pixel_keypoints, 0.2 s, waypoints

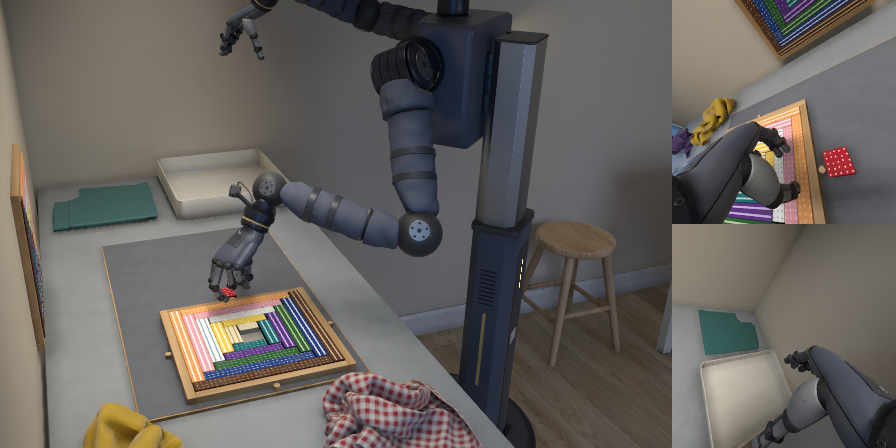R -248 -449 1936, -1 91 40, -88 -20 43, 96, tips 15 -12 123, 21 106 124, 4 106 125, -13 107 122, -28 104 102. L -210 135 1522, 5 89 45, 73 -34 60, 43, tips 15 -18 125, 24 -76 125, 7 -76 125, -10 -40 66, -21 -39 59. Base. Camera 804, 1 -91 -40

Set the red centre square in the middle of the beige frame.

R404175500 L388509523407578520378593522t500500500i500500500m500500500r500500500l500500500 B500500500
